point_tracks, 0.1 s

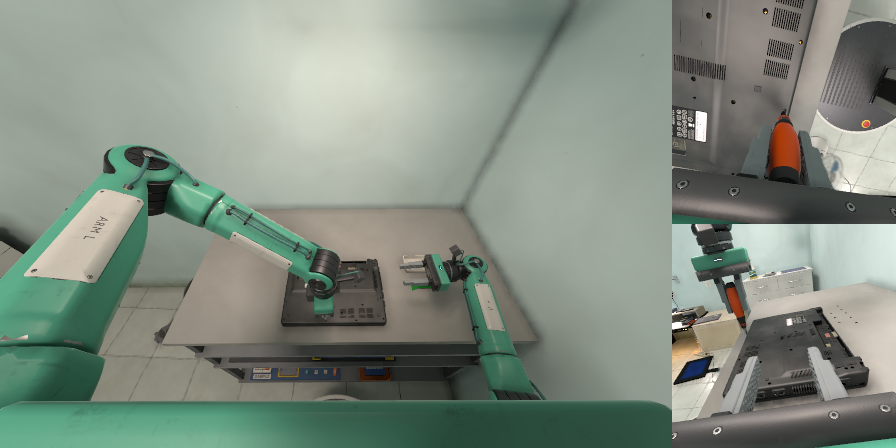R 227 164 733, -99 9 8, -1 -72 69, 50. L -31 245 653, 0 69 72, 4 72 -69, 26. Base. Head 0 46. Camera 760, 0 -69 -72
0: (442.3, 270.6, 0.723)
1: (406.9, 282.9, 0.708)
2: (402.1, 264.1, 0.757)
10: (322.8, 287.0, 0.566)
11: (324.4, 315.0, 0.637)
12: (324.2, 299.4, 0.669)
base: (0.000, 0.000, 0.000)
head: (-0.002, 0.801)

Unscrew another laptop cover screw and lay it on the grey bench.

0: (442.2, 270.6, 0.723)
1: (406.8, 282.9, 0.708)
2: (402.0, 264.2, 0.757)
10: (322.6, 288.1, 0.570)
11: (325.3, 311.1, 0.650)
12: (323.1, 304.8, 0.663)
